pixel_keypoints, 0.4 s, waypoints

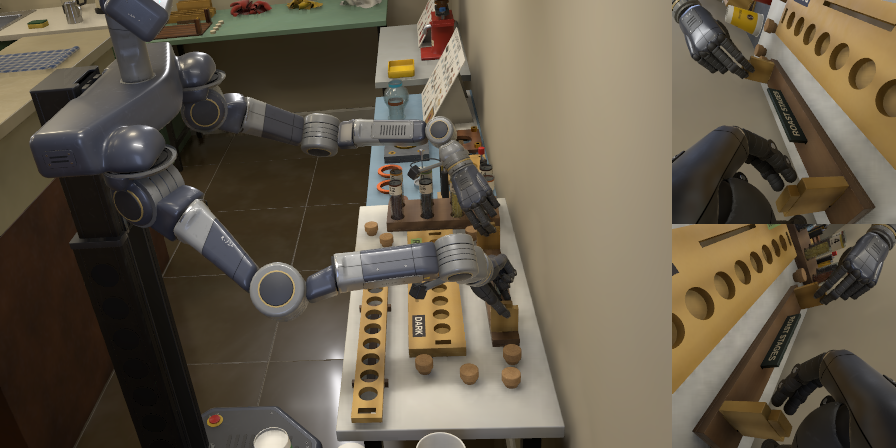R 321 154 1365, 60 71 37, 8 -51 86, 30, tips 15 23 124, 24 68 125, 6 69 126, -10 40 66, -21 39 60. L 346 2 1623, 60 71 37, 7 -51 86, 30, tips 15 -23 125, 24 -68 126, 6 -68 126, -10 -40 66, -22 -39 59. Base. Camera 929, -11 -86 -50

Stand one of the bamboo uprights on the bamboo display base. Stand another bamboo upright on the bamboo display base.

R632563506665633513663620499t500510500i500490500m500489500r500499499l500500500 L621452505649504499649513510t500490500i500510500m500510500r500500500l500500500 B500500500
